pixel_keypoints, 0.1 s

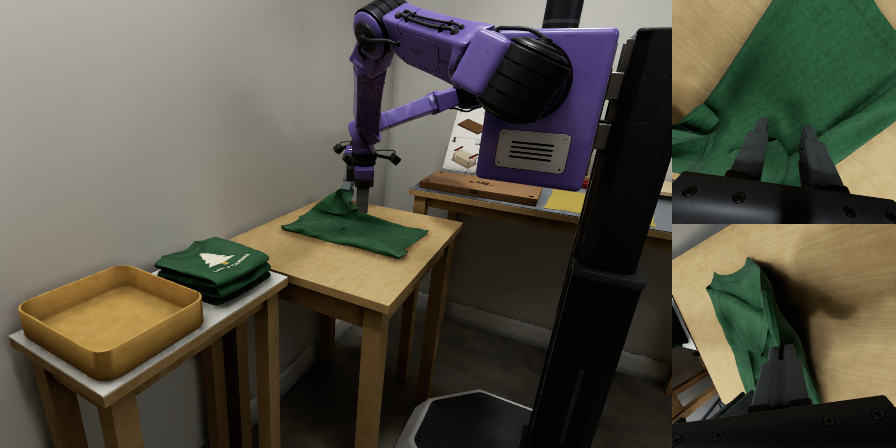R 35 -115 1300, -30 94 -16, 40 28 87, 3. L 73 -52 1163, -1 90 45, 1 45 -90, 34. Base. Camera 1149, 4 -94 -34

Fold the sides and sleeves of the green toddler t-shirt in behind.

R521393500508441497512447503 L542411503539478500540467501
